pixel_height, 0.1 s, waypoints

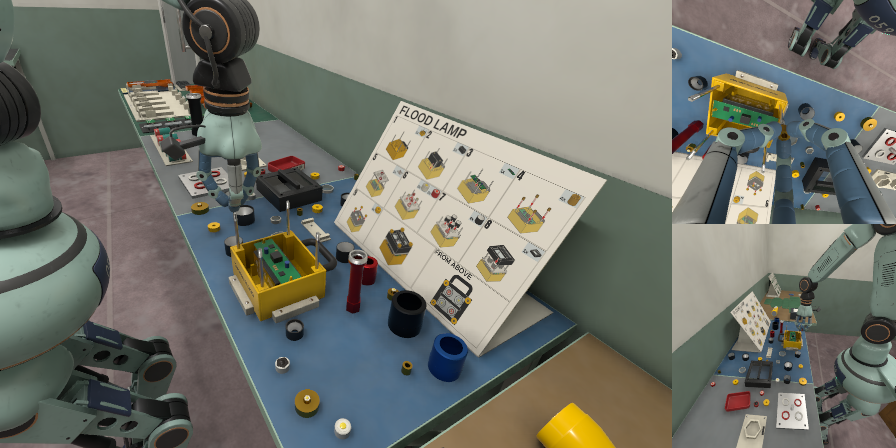R -153 299 532, -6 100 5, -36 -7 93, 8, tips 0 -12 146, 10 6 145, -11 6 146. Base. Camera 459, 3 53 84, 100 -5 0

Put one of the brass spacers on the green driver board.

R233204151500500499492t500508496i490495495m512493492 B500500500
